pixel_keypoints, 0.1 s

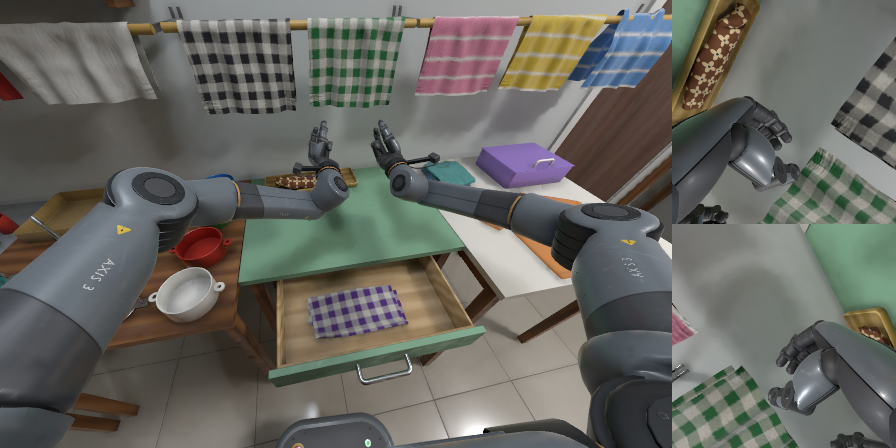R 135 -287 684, -38 -93 -1, 8 -4 100, 30, tips 17 24 123, 26 70 125, 6 70 125, -13 41 67. L -44 -270 653, 11 -99 5, 37 0 -93, 30, tips 17 -23 123, 26 -70 125, 6 -70 125, -13 -40 67. Base. Head -6 45. Camera 1320, 0 -70 -71

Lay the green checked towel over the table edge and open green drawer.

R559412489545352495544359482t500500500i500499500m500499500r500500500 L479419488487351481480363494t500500500i500500500m500500500r500500499 B499500499
